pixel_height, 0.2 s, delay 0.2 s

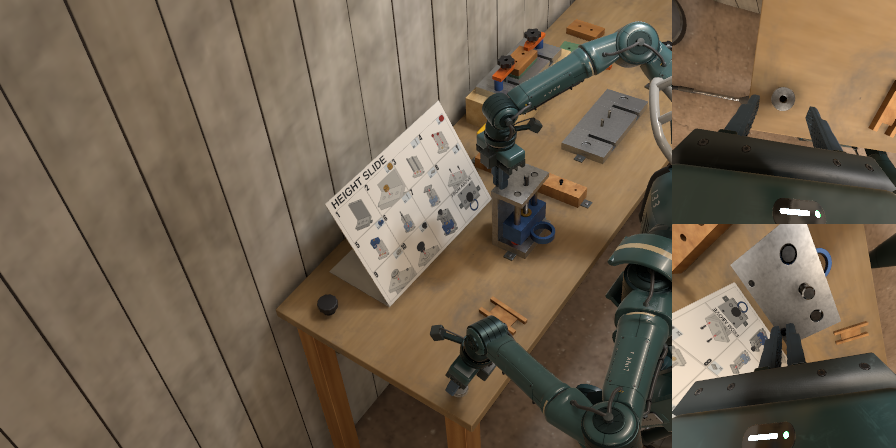R 180 1333 1353, 0 100 1, 55 1 -84, 8. L 43 1471 933, -24 95 20, 64 0 77, 66. Base. Camera 1531, -11 72 69, 99 15 0

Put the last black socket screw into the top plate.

R499181198500496500515 L461376060 B500500500
